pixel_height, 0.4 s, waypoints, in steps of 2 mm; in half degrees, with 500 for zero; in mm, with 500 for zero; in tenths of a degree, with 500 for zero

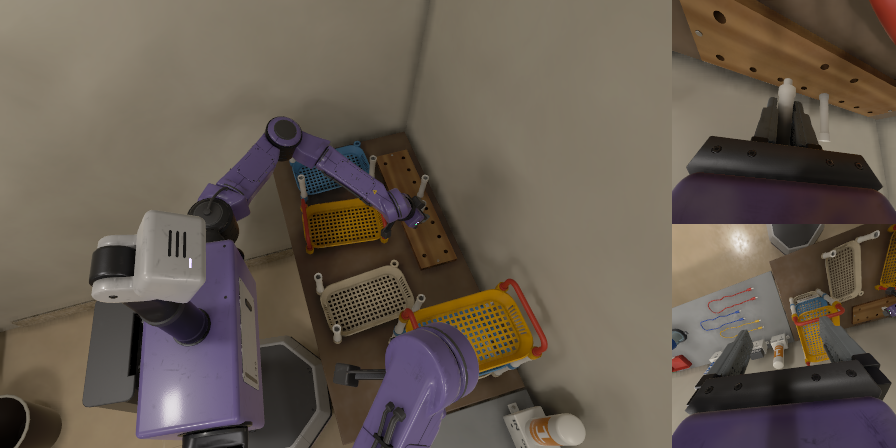R 88 653 72, 0 100 0, -15 0 99, 94. L 239 1104 626, 53 79 31, -51 0 86, 21. Base. Camera 2051, -2 88 47, 100 2 0

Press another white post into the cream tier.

R404389699 L405242475500500500479 B500500500
